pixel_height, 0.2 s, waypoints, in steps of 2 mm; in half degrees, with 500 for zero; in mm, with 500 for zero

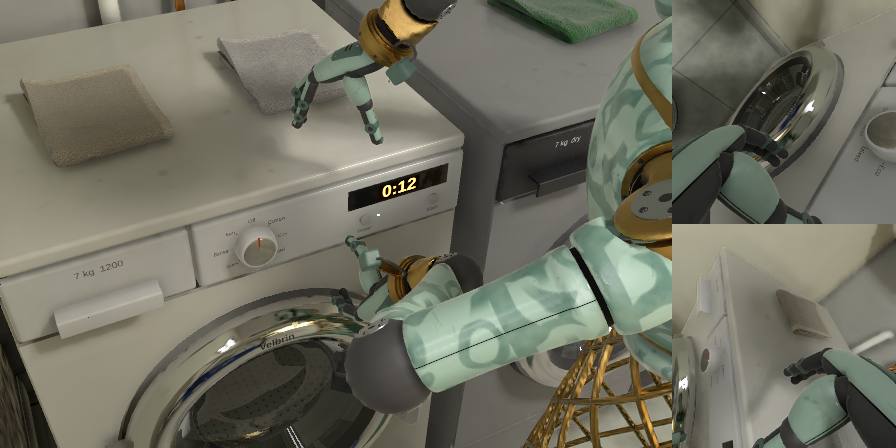R 0 466 749, 0 100 0, -92 0 40, 81, tips 13 -10 103, 18 89 104, 3 90 105. L 11 639 689, -46 9 88, 21 -96 21, 65, tips 13 0 104, 18 -78 106, 4 -78 105. Camera 1379, 0 63 77, 100 0 0

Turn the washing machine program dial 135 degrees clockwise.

R336127456500500500500 L312272379513502495501t500500501i500500500m500500500
